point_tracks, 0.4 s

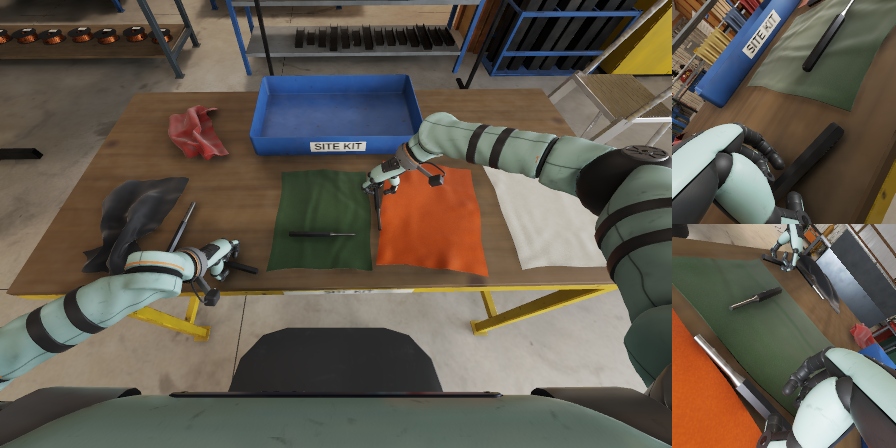R 110 -78 671, 0 52 86, -100 1 -1, 13, tips 14 21 91, 15 57 92, 6 36 62. L -242 94 595, 0 52 86, -27 82 -50, 16, tips 14 -20 91, 14 -59 91, 5 -36 63. Base. Head 0 55. Camera 557, 0 -52 -86
0: (385.2, 159.5, 0.568)
1: (383.5, 192.9, 0.671)
2: (371.1, 193.0, 0.671)
3: (0.014, 0.021, 0.091)
4: (0.015, 0.057, 0.092)
5: (0.006, 0.036, 0.062)
10: (208.7, 239.9, 0.492)
11: (226.7, 270.8, 0.586)
12: (234.0, 257.0, 0.604)
13: (0.014, -0.020, 0.091)
14: (0.014, -0.059, 0.091)
15: (0.005, -0.036, 0.063)
base: (0.000, 0.000, 0.000)
head: (0.000, 0.959)

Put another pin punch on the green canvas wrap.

0: (385.1, 159.5, 0.568)
1: (383.5, 192.9, 0.671)
2: (371.1, 193.1, 0.671)
3: (0.014, 0.022, 0.091)
5: (0.006, 0.037, 0.062)
10: (208.5, 240.0, 0.492)
11: (227.3, 269.5, 0.588)
12: (233.2, 258.3, 0.602)
13: (0.015, -0.025, 0.091)
14: (0.014, -0.055, 0.092)
15: (0.005, -0.036, 0.062)
